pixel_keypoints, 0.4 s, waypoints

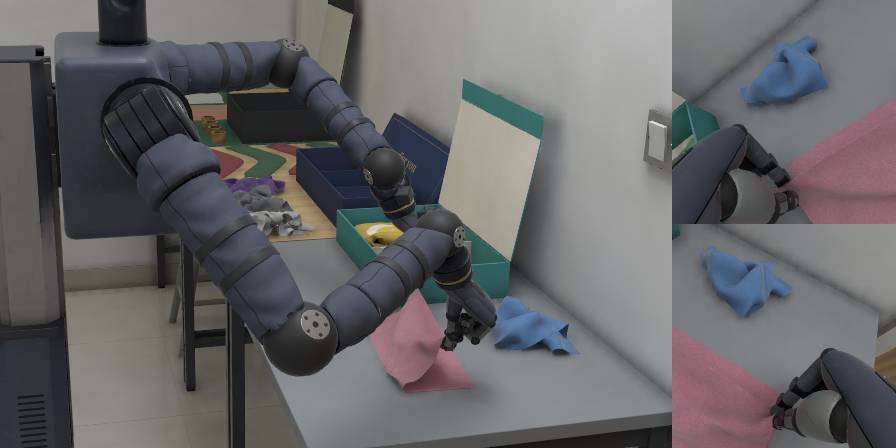R 184 188 1642, -32 83 45, 93 18 32, 0, tips 11 44 125, 19 50 125, 6 45 63, -10 43 56, -22 42 51. L 137 113 1864, -26 95 16, -95 -22 -24, 0, tips 14 -40 125, 17 -53 126, 7 -45 62, -10 -43 56, -22 -42 51. Base. Camera 1556, 2 -95 -31

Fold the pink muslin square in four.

R655611509616698507630702508t505519493i501482492m500499500r500500499l501499500 L604523508577613507587617507t502483494i503517493m500500500r500500500l501501501 B500500500
